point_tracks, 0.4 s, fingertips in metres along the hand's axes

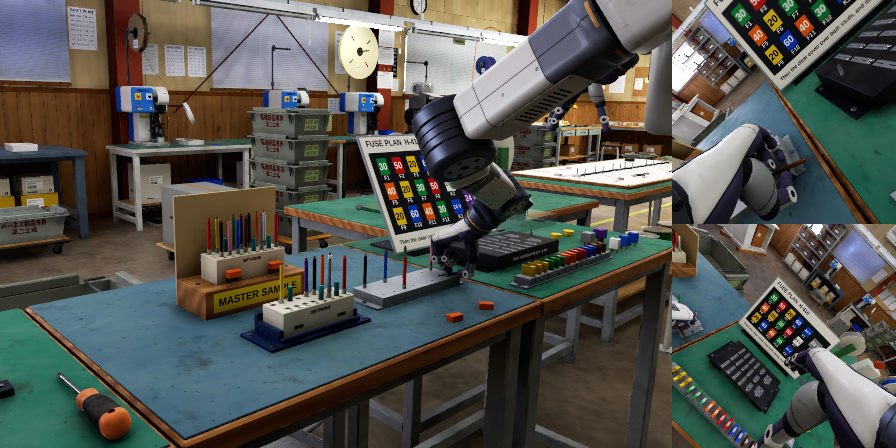R 546 -220 1363, -2 98 20, -80 -13 58, 96, tips 15 -12 123, 21 106 124, 4 106 125, -13 107 122, -28 104 102. L 242 109 1252, -7 97 24, 62 23 -75, 6, tips 17 -31 106, 18 -62 108, 7 -43 72, -10 -41 62, -22 -40 56. Base. Camera 372, 2 -98 -20
0: (583.4, 70.1, 1.339)
1: (605.5, 126.2, 1.330)
2: (551.9, 124.1, 1.397)
3 thumb: (0.015, -0.012, 0.123)
4 index: (0.021, 0.106, 0.124)
5 middle: (0.004, 0.106, 0.125)
6 ring: (-0.013, 0.107, 0.122)
7 little: (-0.028, 0.104, 0.102)
10: (458.9, 219.2, 1.223)
11: (457.1, 277.5, 1.243)
12: (447.4, 273.8, 1.262)
13 thumb: (0.017, -0.031, 0.106)
14 index: (0.018, -0.062, 0.108)
15 middle: (0.007, -0.043, 0.072)
16 ring: (-0.010, -0.041, 0.062)
17 little: (-0.022, -0.040, 0.056)
base: (0.000, 0.000, 0.000)

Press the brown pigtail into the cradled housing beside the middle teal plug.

0: (583.4, 70.1, 1.339)
1: (605.5, 126.2, 1.330)
2: (551.9, 124.2, 1.397)
10: (474.6, 219.5, 1.246)
11: (463.6, 277.1, 1.251)
12: (454.7, 273.2, 1.271)
13 thumb: (0.017, -0.032, 0.106)
14 index: (0.019, -0.062, 0.108)
15 middle: (0.007, -0.044, 0.075)
16 ring: (-0.010, -0.041, 0.065)
17 little: (-0.022, -0.040, 0.058)
